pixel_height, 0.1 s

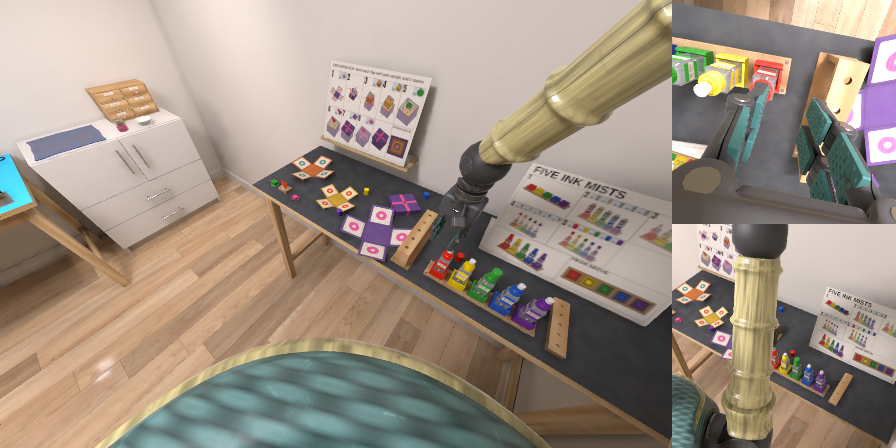R 299 467 396, 4 100 3, -70 0 71, 39. Camera 623, 0 73 69, 100 0 0

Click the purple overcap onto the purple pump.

R425228146502504500508
